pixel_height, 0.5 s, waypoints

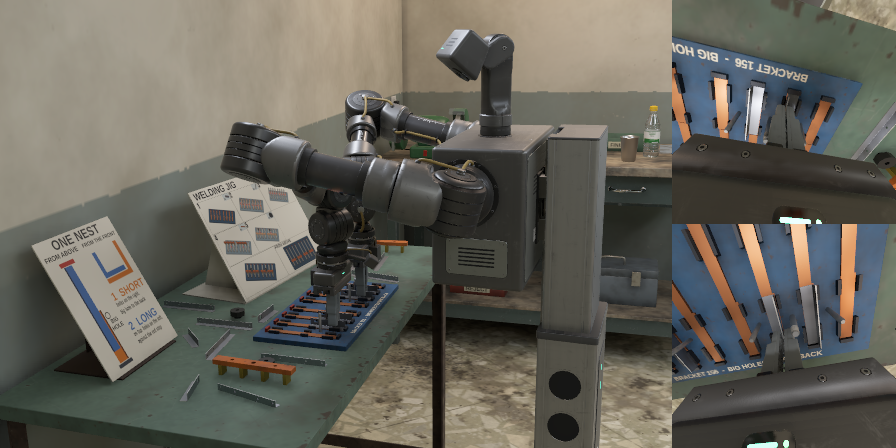R 42 622 1814, 0 100 0, 33 0 94, 4. L -25 622 1628, 0 100 1, -34 0 -94, 0. Base. Camera 655, -1 24 97, 100 3 0

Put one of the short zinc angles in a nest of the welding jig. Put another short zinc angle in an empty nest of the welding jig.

R361288035500500500512 L333317035500500500516 B500500500
